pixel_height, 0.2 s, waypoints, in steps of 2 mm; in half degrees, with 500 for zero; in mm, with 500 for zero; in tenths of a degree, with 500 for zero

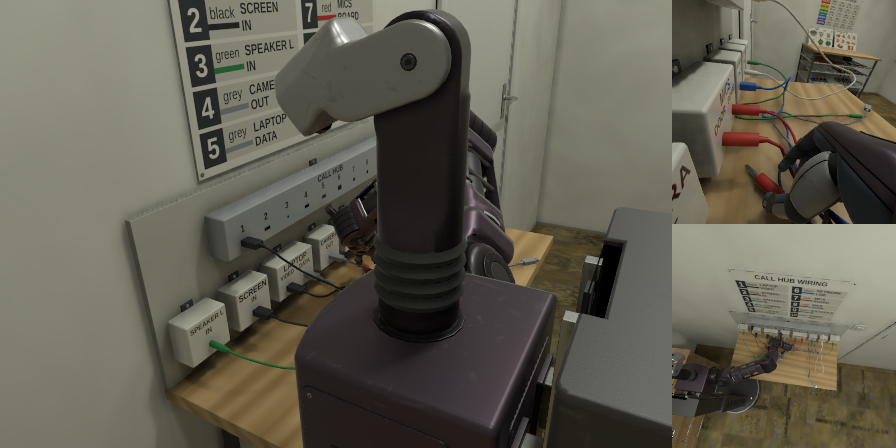R 44 520 997, -26 86 45, 87 0 50, 15, tips 12 20 104, 13 58 105, 5 37 62, -8 34 56, -18 33 50. Base. Camera 1422, -2 40 92, 100 5 0

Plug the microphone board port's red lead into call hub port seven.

R367264445500500500501t500500500i500500500m501500500r500500500l500500500 B500500500
